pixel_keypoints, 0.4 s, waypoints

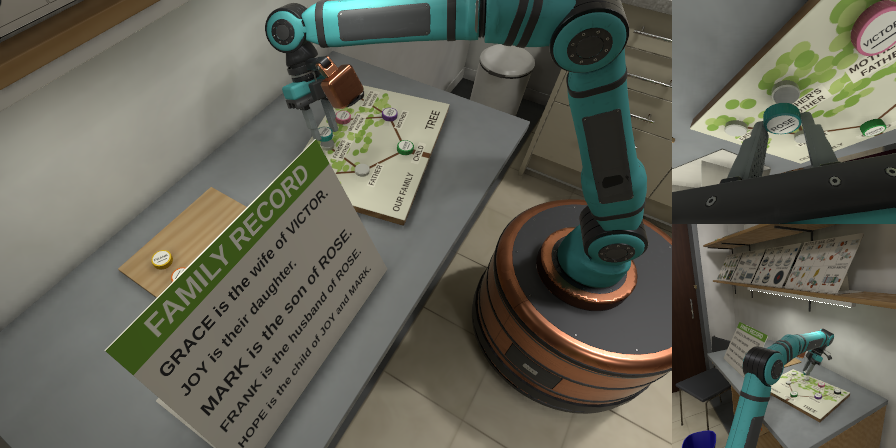R -25 -210 1034, 30 84 46, 79 -49 37, 37. Base. Camera 763, -2 -61 -79

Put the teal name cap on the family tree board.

R471287509488366517494360505
